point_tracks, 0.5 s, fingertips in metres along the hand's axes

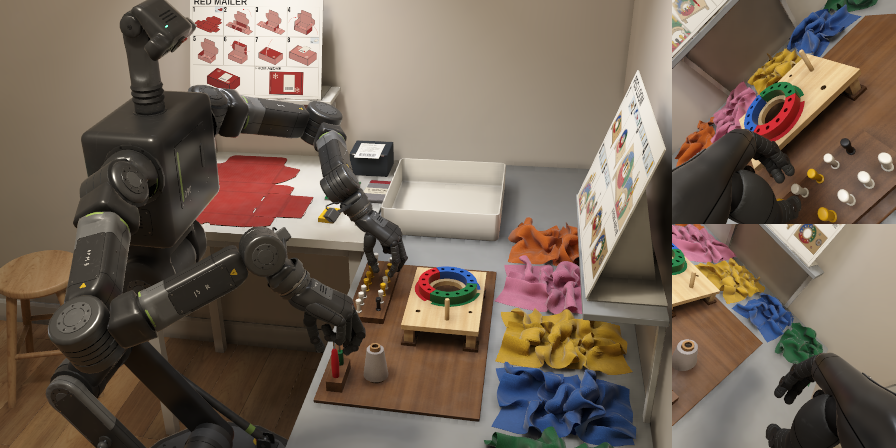R -4 207 1403, 5 89 46, 100 -2 -7, 30, tips 15 24 124, 23 69 126, 6 69 125, -10 40 66, -21 39 59. L 110 103 1885, 5 89 46, -93 -13 35, 22, tips 15 -29 124, 24 -66 126, 6 -65 125, -10 -40 66, -21 -39 60. Base. Camera 1039, -5 -89 -46
0: (329.1, 284.1, 1.348)
1: (318.3, 343.9, 1.405)
2: (347.1, 343.6, 1.401)
3 thumb: (0.015, 0.024, 0.124)
4 index: (0.023, 0.069, 0.126)
5 middle: (0.006, 0.069, 0.125)
6 ring: (-0.010, 0.040, 0.066)
7 little: (-0.021, 0.039, 0.059)
10: (381.5, 221.7, 1.830)
11: (374.3, 266.5, 1.892)
12: (391.5, 269.2, 1.877)
13 thumb: (0.015, -0.029, 0.124)
14 index: (0.024, -0.066, 0.126)
15 middle: (0.006, -0.065, 0.125)
16 ring: (-0.010, -0.040, 0.066)
17 little: (-0.021, -0.039, 0.060)
base: (0.000, 0.000, 0.000)

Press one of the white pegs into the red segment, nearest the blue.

0: (329.1, 284.1, 1.348)
1: (318.4, 343.8, 1.405)
2: (347.0, 343.6, 1.402)
7 little: (-0.022, 0.039, 0.059)
10: (382.1, 222.5, 1.831)
11: (374.5, 267.2, 1.893)
12: (391.7, 269.9, 1.879)
13 thumb: (0.015, -0.028, 0.124)
16 ring: (-0.010, -0.040, 0.067)
